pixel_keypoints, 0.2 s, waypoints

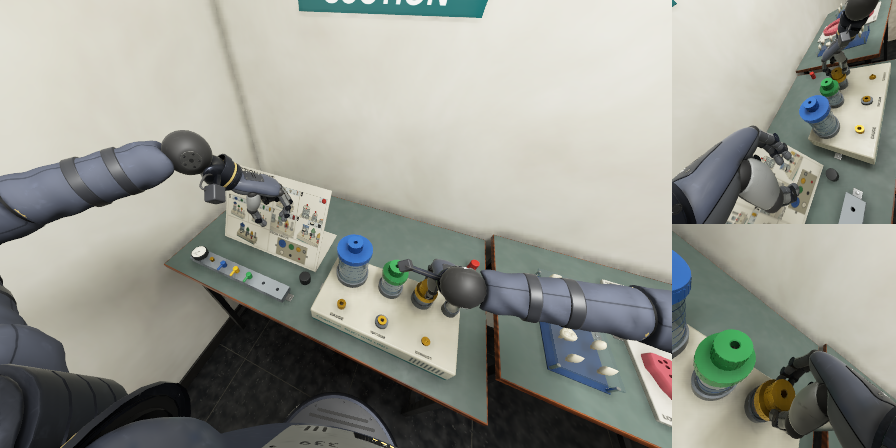R 255 172 610, -1 68 73, 43 -66 62, 33, tips 14 22 124, 24 70 125, 6 70 125, -10 41 57, -22 41 52. L -155 -14 550, 0 69 73, -88 35 -33, 34, tips 15 -22 125, 24 -71 125, 7 -71 126, -10 -41 65, -21 -39 60. Base. Camera 1471, 0 -69 -73

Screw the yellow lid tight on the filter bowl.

R607559511587601523596589497t505526492i498487497m500488496r500501499l500501499 L426429503428494504446484500t500500500i500500500m500500500r500500499l500500500 B500500500
